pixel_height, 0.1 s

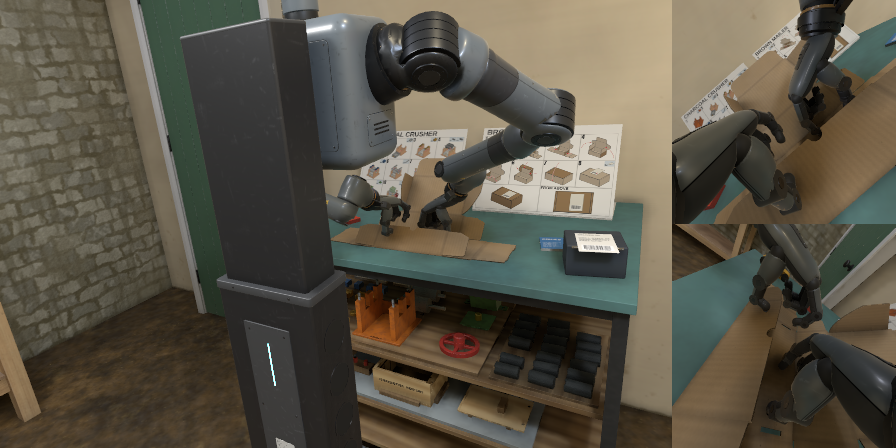R 249 463 1251, 1 100 1, -68 0 74, 31, tips 17 14 124, 27 80 125, 6 44 75, -13 40 66. L 138 436 1276, 20 95 23, -63 30 -71, 29, tips 18 -15 108, 27 -78 109, 6 -44 75, -13 -40 67. Base. Camera 482, -3 30 95, 99 10 0

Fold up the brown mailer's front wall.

R435240000499500500503t498502501i501510500m500500500r500500500 L396227043500500500499t499500499i500500500m500500500r500500500 B500500500
